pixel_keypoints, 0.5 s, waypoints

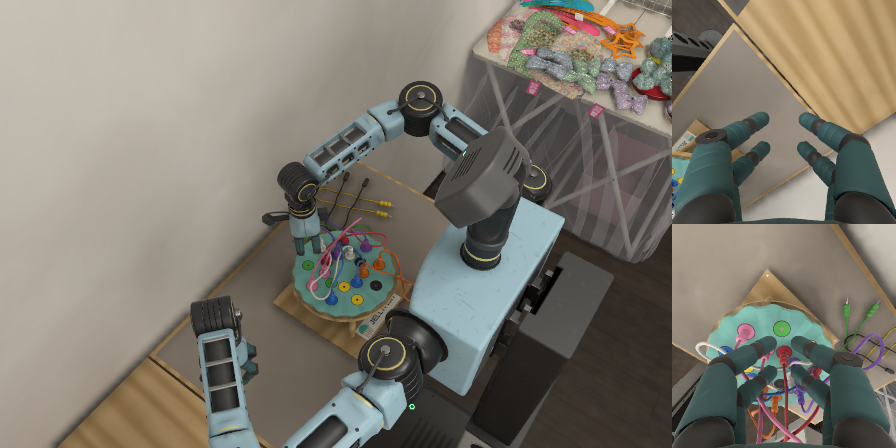R -64 49 1437, 6 61 79, -11 -79 61, 14, tips 19 -15 131, 19 15 131, -19 15 131, -19 -16 131. L -206 292 1203, 0 61 79, -98 15 -12, 30, tips 18 23 131, 19 -23 131, -19 -23 131, -19 23 131. Base. Camera 1360, 0 -61 -79

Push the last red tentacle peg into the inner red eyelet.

R477493518483545518481532515t500500500i500500500m500500500r500500500 L386679500382723500408717500i500500500m500500500r500500500 B500500500
